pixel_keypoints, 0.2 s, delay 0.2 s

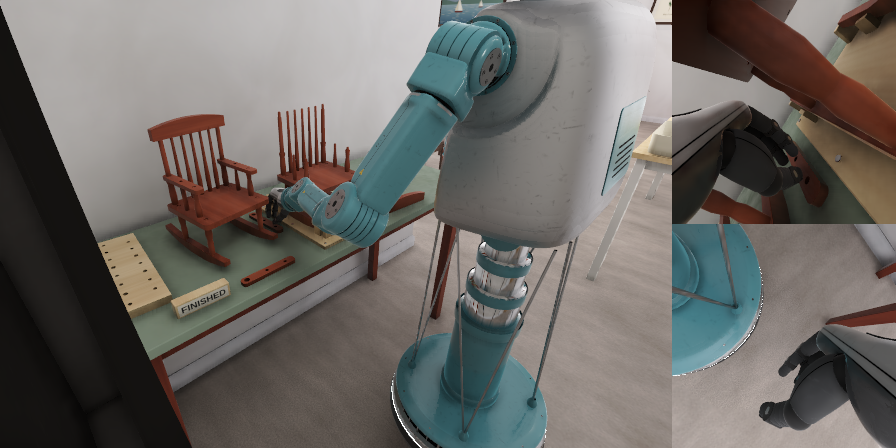R 612 227 1238, 49 87 -2, -56 34 76, 24, tips 15 19 124, 16 74 126, 6 43 74. L -185 -20 1067, -41 66 62, 44 74 -50, 12, tips 15 -34 124, 24 -60 125, 6 -60 125. Base. Camera 1260, 0 -87 -49

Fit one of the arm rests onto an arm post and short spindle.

R657551500682594497668598503t500500501i500500500m500500501 L450451506440501504435487508t500500500i500500500m500500501 B500500500
